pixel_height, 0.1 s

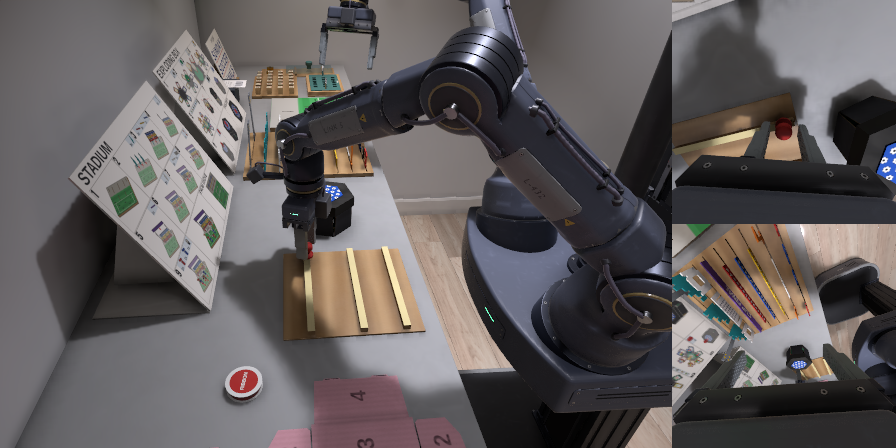R 29 312 1157, -12 91 -41, 96 0 -27, 110. L -49 528 698, 0 100 1, 26 -1 97, 39. Base. Camera 567, 1 57 82, 100 -1 0

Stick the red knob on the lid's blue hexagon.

R345061256 L305245037500500500493 B500500500
